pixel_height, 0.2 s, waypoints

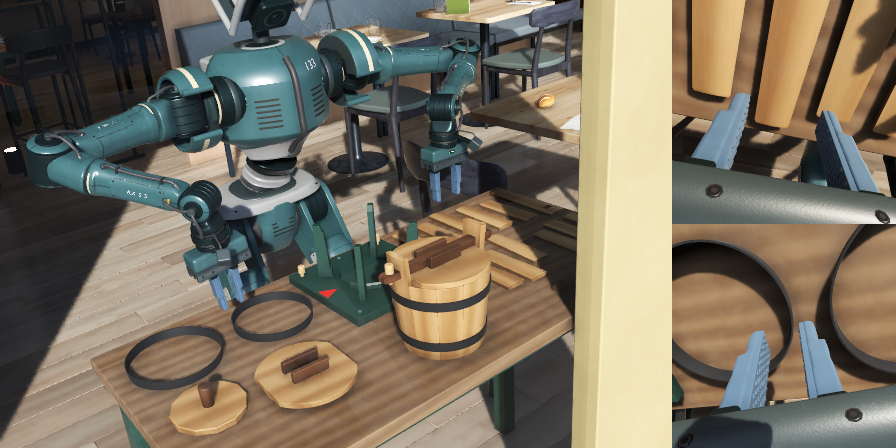R -274 673 1209, 8 99 6, -81 10 -58, 24. L 191 675 1630, -1 100 0, -81 -1 -59, 52. Base. Camera 756, -4 41 91, 99 11 0

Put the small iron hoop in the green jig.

R233312053500500500500 L446202052500500500500 B500500500
